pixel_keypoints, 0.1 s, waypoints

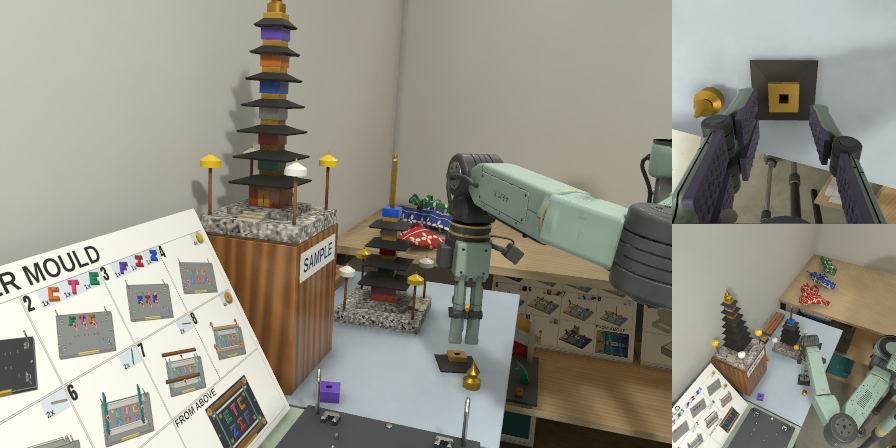R 202 166 994, -5 98 21, 0 -21 98, 40. Base. Camera 427, 5 -98 -21

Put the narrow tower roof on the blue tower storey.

R629567505 B500500500
